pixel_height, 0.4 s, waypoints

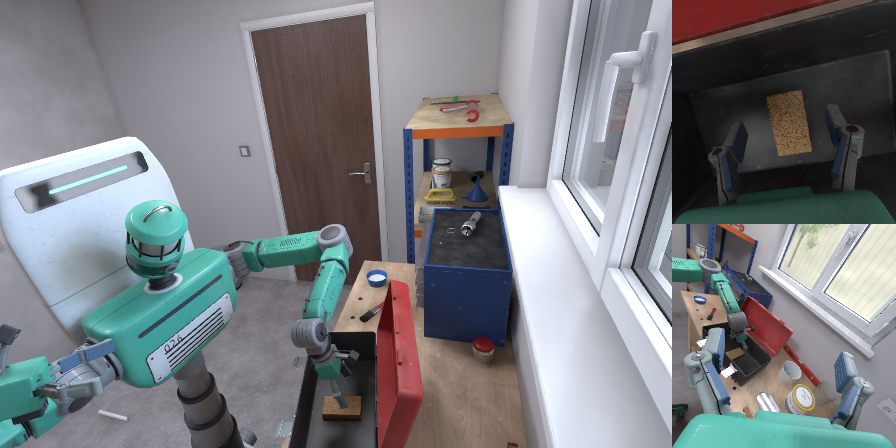R -407 406 426, 89 12 44, 46 -24 -86, 116. L -67 853 720, 34 94 -3, -9 0 -100, 90. Base. Camera 950, -5 43 90, 99 11 0

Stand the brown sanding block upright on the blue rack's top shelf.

R108362544 L352405023500501500500 B500500500
